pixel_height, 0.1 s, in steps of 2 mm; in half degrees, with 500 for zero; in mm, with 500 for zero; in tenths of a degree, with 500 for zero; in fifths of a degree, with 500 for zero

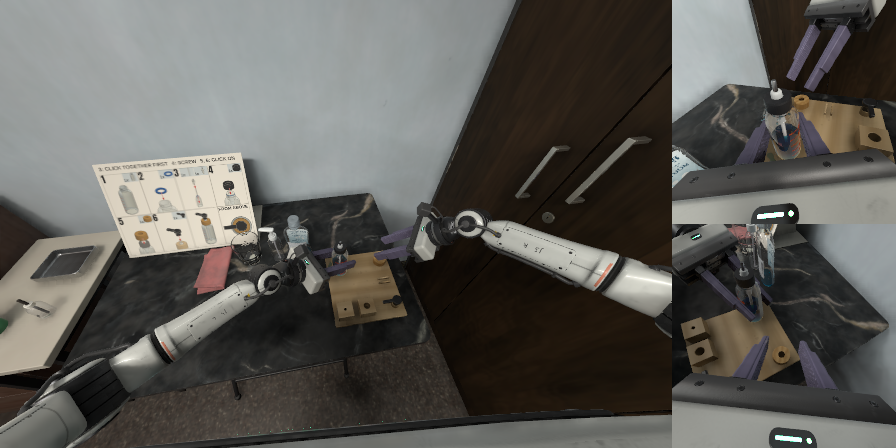R 141 550 400, -60 75 29, 43 0 90, 56. L 28 573 381, 73 44 52, 58 0 -82, 47. Base. Head -4 48. Camera 1348, 0 74 67, 100 0 0

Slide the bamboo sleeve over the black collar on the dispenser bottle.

R381247398500500501500 L344256388500500500493 B500500500 E500500
